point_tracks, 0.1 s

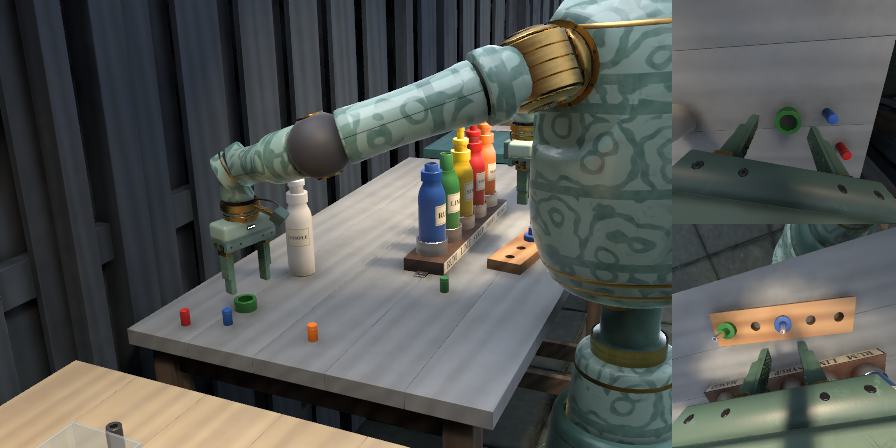R 392 -59 1588, 4 95 32, -49 30 -82, 37. L -159 101 1391, 6 94 33, -70 28 -66, 68. Base. Camera 593, -5 -95 -32
0: (526.8, 137.3, 1.550)
1: (528.7, 190.8, 1.611)
2: (520.7, 198.2, 1.564)
10: (240.5, 216.1, 1.351)
11: (228.0, 286.8, 1.362)
12: (265.7, 270.9, 1.420)
base: (0.000, 0.000, 0.000)

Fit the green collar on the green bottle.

0: (526.8, 137.3, 1.550)
1: (528.7, 190.8, 1.611)
2: (520.8, 198.2, 1.564)
10: (236.3, 222.9, 1.353)
11: (223.3, 293.4, 1.364)
12: (261.2, 277.4, 1.422)
